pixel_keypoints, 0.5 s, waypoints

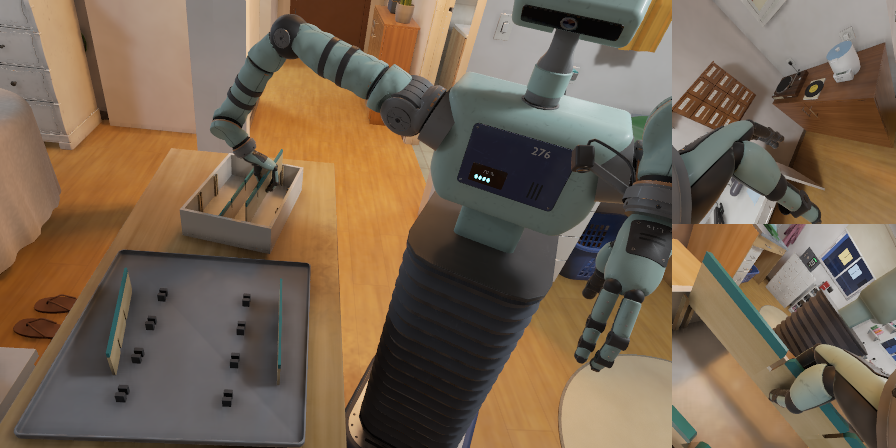R -196 -103 1206, -8 83 55, 99 13 -5, 0, tips 13 32 104, 19 45 105, 3 45 104. L 258 99 437, -12 80 59, 45 -49 75, 81, tips 13 10 103, 18 -89 104, 3 -90 105. Base. Camera 749, 12 -80 -59

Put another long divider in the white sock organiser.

R428396509427453510431453510t501512495i499493498m500495497 L816503500 B500500500
